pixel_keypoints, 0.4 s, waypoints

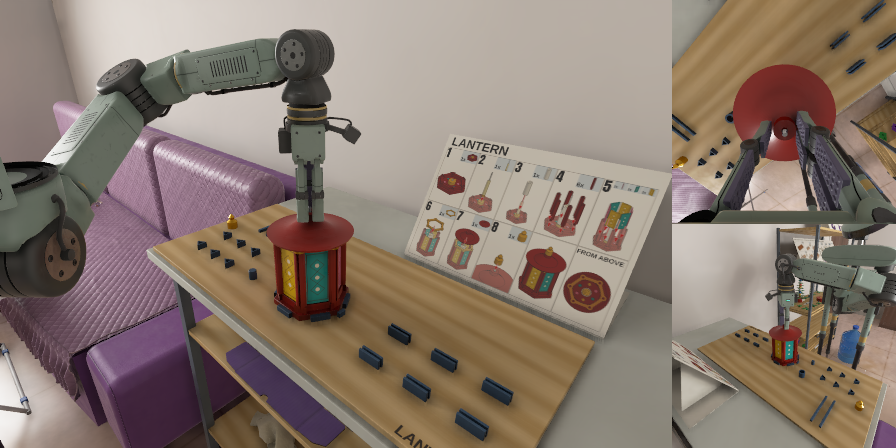R -45 -30 702, 0 90 43, 8 43 -90, 32. Base. Camera 480, 0 -90 -43

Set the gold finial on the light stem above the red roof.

R471353489472446501474468477
